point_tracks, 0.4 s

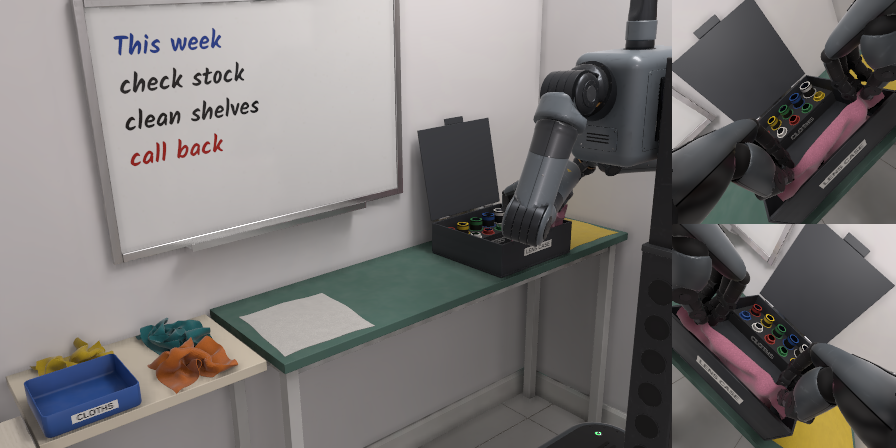R 652 -46 1967, 4 95 31, -69 -19 69, 0, tips 17 47 119, 25 59 125, 6 58 125, -13 51 120. L 517 -13 1880, 5 95 31, 45 26 -86, 0, tips 19 -42 122, 24 -56 126, 6 -49 125, -13 -48 121. Base. Camera 740, -5 -95 -30
0: (559.8, 167.3, 1.930)
1: (560.6, 207.8, 1.960)
2: (554.3, 206.6, 1.974)
3: (0.017, 0.047, 0.119)
4: (0.025, 0.059, 0.125)
5: (0.006, 0.058, 0.125)
6: (-0.013, 0.051, 0.120)
10: (521.3, 176.9, 1.842)
11: (521.9, 219.4, 1.871)
12: (517.0, 217.5, 1.888)
13: (0.019, -0.042, 0.122)
14: (0.024, -0.056, 0.126)
15: (0.006, -0.049, 0.125)
16: (-0.013, -0.048, 0.121)
base: (0.000, 0.000, 0.000)

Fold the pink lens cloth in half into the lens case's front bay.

0: (556.5, 173.3, 1.939)
1: (557.3, 213.5, 1.969)
2: (551.1, 212.3, 1.983)
3: (0.021, 0.070, 0.107)
4: (0.023, 0.037, 0.115)
5: (0.006, 0.045, 0.119)
6: (-0.013, 0.052, 0.120)
10: (517.7, 183.2, 1.850)
11: (518.7, 225.4, 1.879)
12: (513.9, 223.5, 1.896)
13: (0.022, -0.073, 0.105)
14: (0.022, -0.031, 0.114)
15: (0.006, -0.037, 0.118)
